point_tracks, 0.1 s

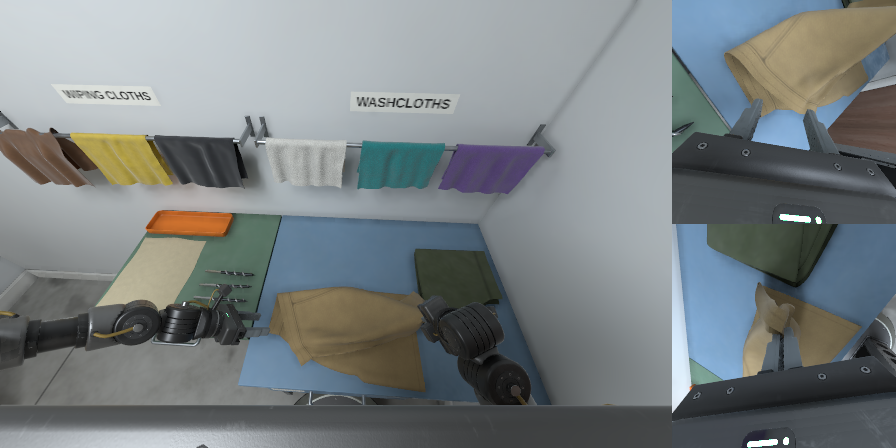R 233 244 613, 2 30 95, 49 83 -27, 3. L -217 286 697, 68 29 68, 60 31 -74, 58. Base. Head 0 50. Camera 1619, 0 -64 -77
0: (447.4, 324.1, 0.499)
1: (424.5, 315.4, 0.616)
2: (430.0, 324.0, 0.610)
10: (217.2, 322.2, 0.615)
11: (264.5, 331.6, 0.668)
12: (254.4, 314.8, 0.725)
base: (0.000, 0.000, 0.000)
head: (0.001, 0.881)

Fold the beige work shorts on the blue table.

0: (447.5, 324.2, 0.499)
1: (424.6, 315.4, 0.616)
2: (430.1, 324.0, 0.610)
10: (221.5, 326.2, 0.600)
11: (269.7, 332.4, 0.660)
12: (255.9, 319.4, 0.714)
